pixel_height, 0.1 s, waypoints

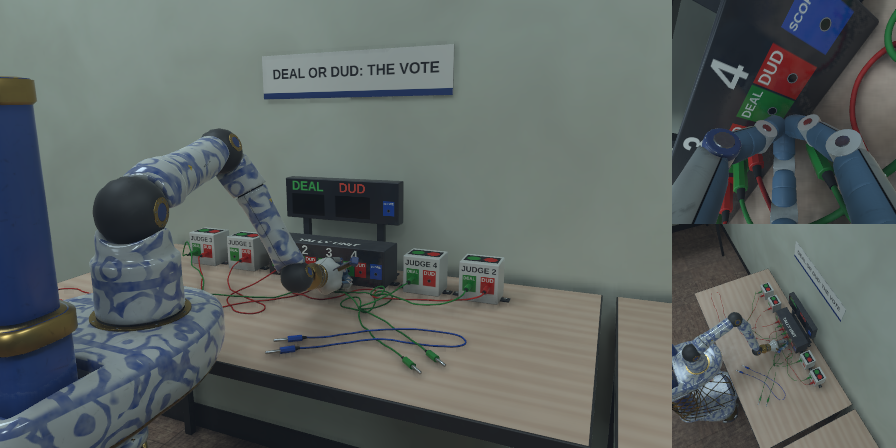R 11 454 1421, 43 27 86, -12 96 -24, 0, tips 0 -7 148, 7 4 148, -6 4 148. Base. Camera 489, 0 21 98, 100 2 0

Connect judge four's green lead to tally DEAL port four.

Rt500501498i497498497m503498497 B500500500
